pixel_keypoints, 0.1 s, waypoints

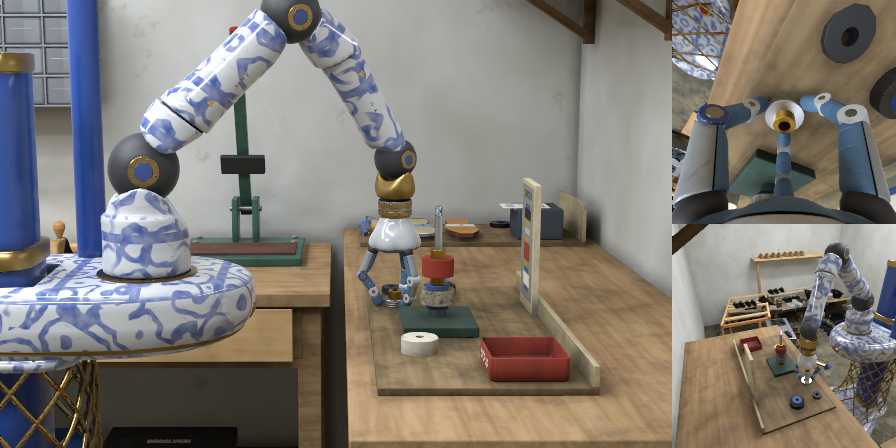R 105 133 1844, 0 99 17, 100 -1 5, 42, tips 0 -28 146, 26 14 146, -26 14 146. Base. Camera 457, 0 -99 -16

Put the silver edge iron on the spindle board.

R557508500539607500575606500t500498500i502501500m498501500 B500500500
